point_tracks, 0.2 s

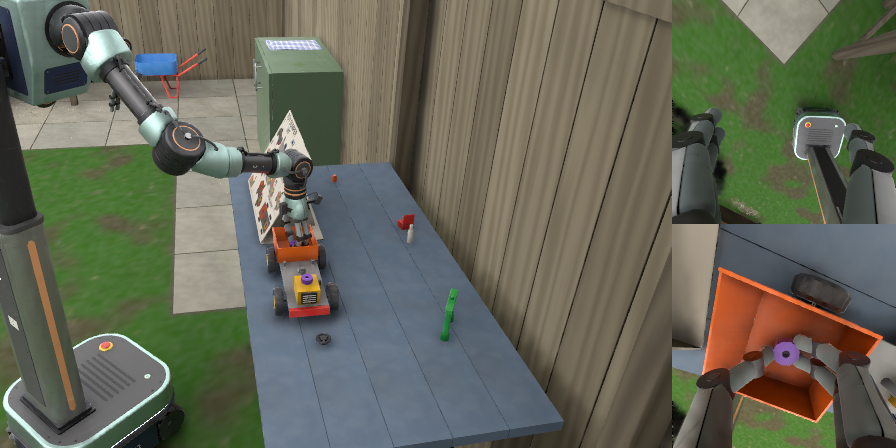R -115 49 1675, -4 86 51, 59 43 -68, 18, tips 0 -18 145, 12 18 146, -12 17 146. L -756 -405 2183, -4 86 51, 79 34 -51, 126, tips 0 75 145, 12 -74 147, -12 -74 147. Base. Camera 1778, 4 -86 -51
0: (294.1, 202.9, 1.614)
1: (290.0, 237.7, 1.688)
2: (297.5, 244.0, 1.662)
3: (0.000, -0.018, 0.145)
4: (0.012, 0.018, 0.146)
5: (-0.012, 0.017, 0.146)
10: (121.4, 78.4, 2.122)
11: (138.7, 115.9, 2.146)
12: (113.7, 106.2, 2.220)
13: (0.000, 0.075, 0.145)
14: (0.012, -0.074, 0.147)
15: (-0.012, -0.074, 0.147)
base: (0.000, 0.000, 0.000)

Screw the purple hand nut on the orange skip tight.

0: (294.1, 202.9, 1.614)
1: (294.0, 238.7, 1.685)
2: (294.3, 243.1, 1.665)
3: (0.000, -0.001, 0.137)
4: (0.012, 0.003, 0.141)
5: (-0.012, 0.005, 0.142)
10: (121.5, 78.4, 2.123)
11: (138.8, 115.9, 2.146)
12: (113.8, 106.2, 2.220)
